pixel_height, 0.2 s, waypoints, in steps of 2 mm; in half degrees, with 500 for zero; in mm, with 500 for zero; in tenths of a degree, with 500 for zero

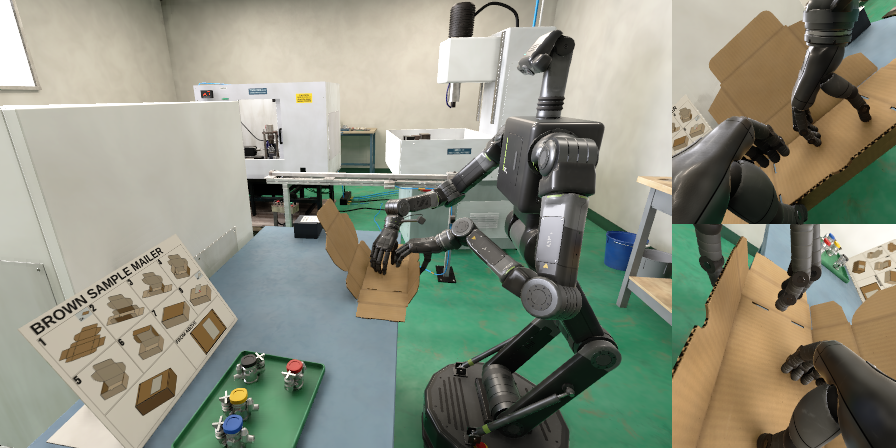R 179 592 1152, -1 100 0, -52 -1 -85, 73, tips 15 3 124, 21 91 125, 3 90 125, -12 92 122, -28 93 108. L 233 538 1046, -33 94 12, 88 35 -31, 56, tips 14 -9 125, 21 -80 125, 4 -80 125, -12 -81 122, -27 -83 109. Base. Camera 1409, -1 34 94, 100 2 0

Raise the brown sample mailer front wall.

R388268403500500499499t499503500i500500500m500504501r500500500l500500500 L399263437499496496484t501490499i500500500m500500500r500500500l500500500 B500500500
